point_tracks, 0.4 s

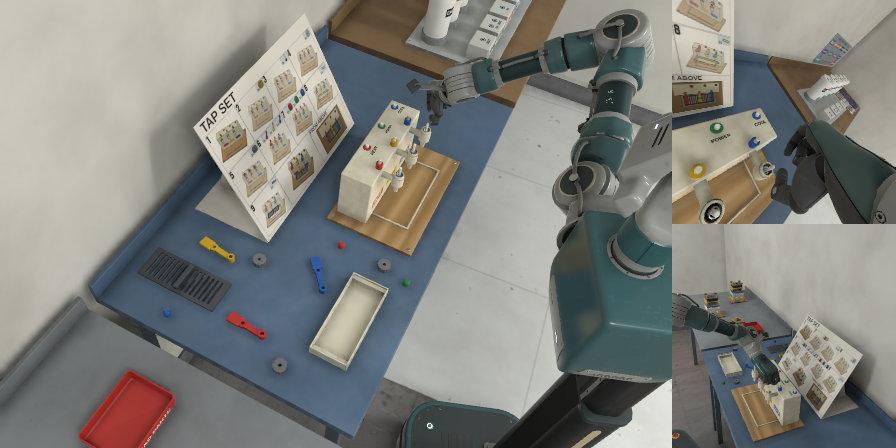R 241 -274 1501, -7 59 80, -5 -80 59, 10, tips 17 29 106, 18 65 108, 6 43 74, -10 42 64, -21 40 59. Base. Camera 2042, 7 -59 -80
0: (439.6, 78.0, 1.405)
1: (430.5, 119.4, 1.493)
2: (428.8, 111.2, 1.510)
3: (0.017, 0.029, 0.106)
4: (0.018, 0.065, 0.108)
5: (0.006, 0.043, 0.074)
6: (-0.010, 0.042, 0.064)
7: (-0.021, 0.040, 0.059)
base: (0.000, 0.000, 0.000)

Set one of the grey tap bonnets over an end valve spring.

0: (440.3, 75.5, 1.400)
1: (431.1, 117.3, 1.487)
2: (429.4, 109.0, 1.505)
3: (0.018, 0.028, 0.108)
4: (0.017, 0.067, 0.111)
5: (0.006, 0.044, 0.077)
6: (-0.010, 0.041, 0.065)
7: (-0.021, 0.039, 0.059)
